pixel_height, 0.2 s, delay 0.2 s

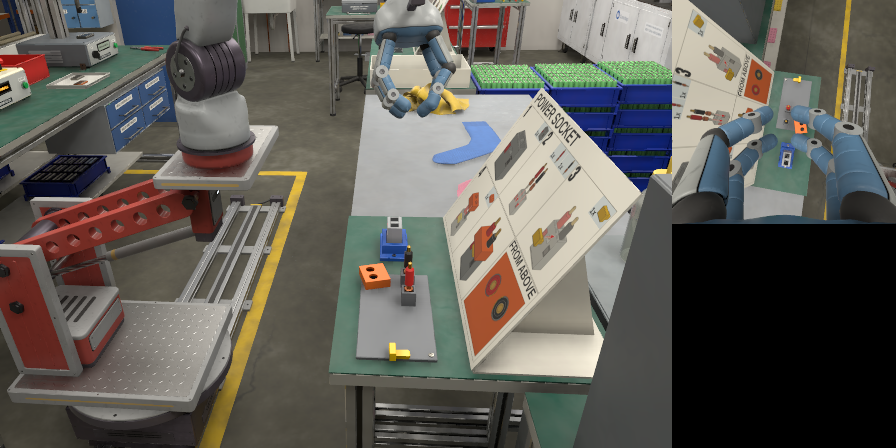R 103 220 732, 6 86 -50, -100 1 -10, 19, tips 18 -19 146, 18 16 145, -18 16 145, -18 -16 146. Camera 517, -1 49 87, 100 2 0

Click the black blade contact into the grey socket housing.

R413110288500500500506t500499501i500504501m500504501r500495501
